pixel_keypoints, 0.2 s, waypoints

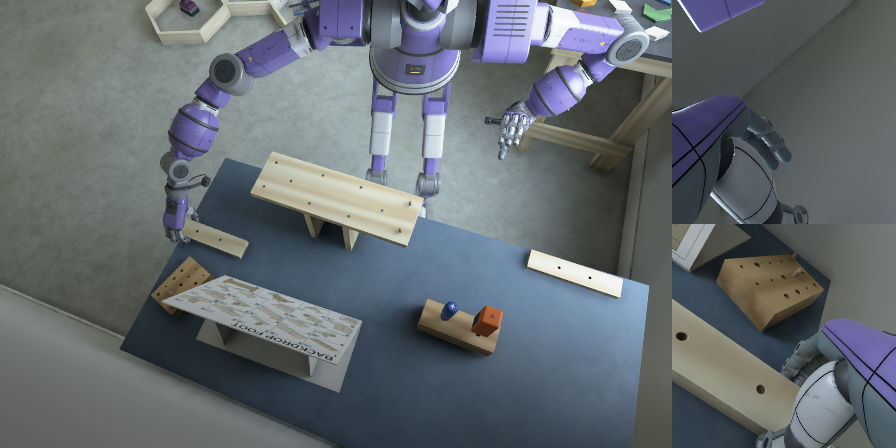R -445 17 1326, 8 41 91, -35 87 -36, 48, tips 16 14 124, 21 77 125, 4 77 125, -12 76 121. L 425 -194 1108, -36 87 -34, 23 44 87, 45, tips 15 -17 124, 21 -76 125, 4 -77 125, -13 -76 122. Base. Camera 1194, -8 -41 -91

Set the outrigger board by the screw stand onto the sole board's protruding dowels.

R335476487356491486348514490t501529494i500483497m500491498r500496500 L675331500663397503666373497t500500500r500500500 B500500500
